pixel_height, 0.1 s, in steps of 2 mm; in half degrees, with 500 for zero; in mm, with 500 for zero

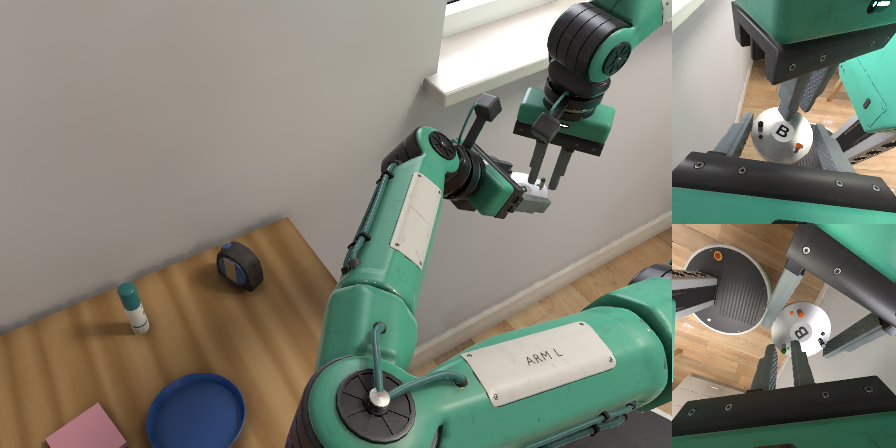R 292 587 649, 0 100 0, -91 -1 41, 17. L 261 601 645, 77 51 38, 44 -1 -90, 74. Camera 1645, 0 73 69, 100 0 0

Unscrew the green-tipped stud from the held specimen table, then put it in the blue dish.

R544176529500500500487 L520185522500500500490
